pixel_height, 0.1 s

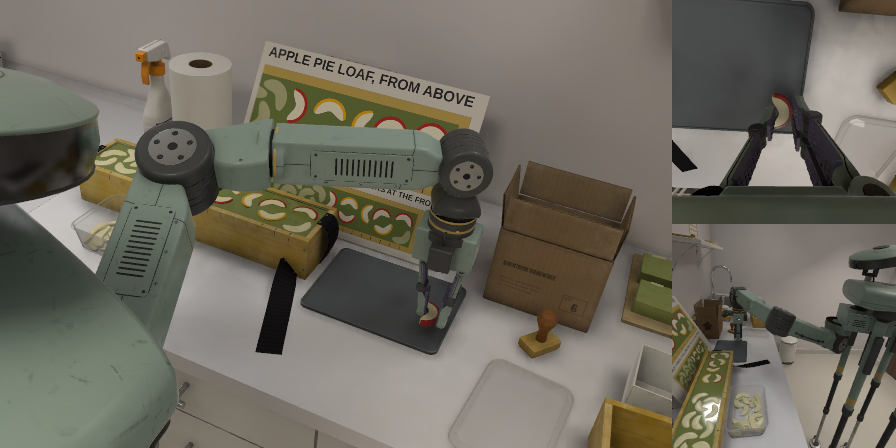R 197 676 777, 0 100 0, 93 0 -37, 20. Base. Camera 723, 4 57 82, 100 -8 0

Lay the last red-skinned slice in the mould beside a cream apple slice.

R435297064500500500496 B500500500
